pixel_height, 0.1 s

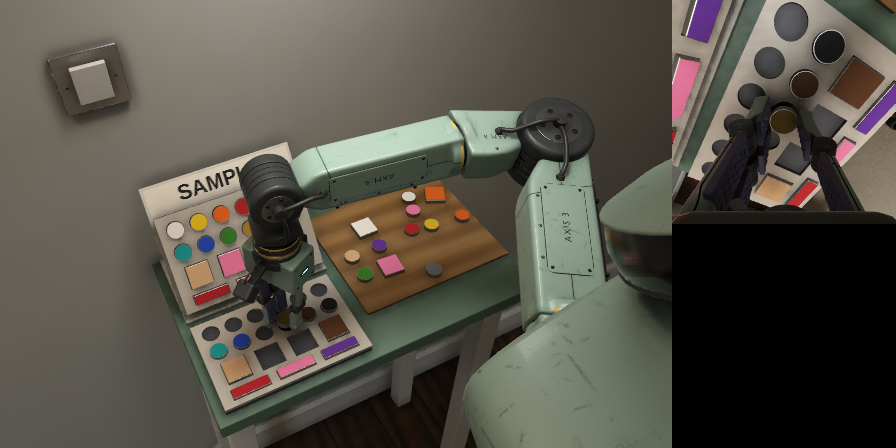R -87 790 588, 0 100 0, 84 0 -54, 24. Base. Camera 833, -1 72 70, 100 1 0

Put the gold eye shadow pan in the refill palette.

R284314037500500500494
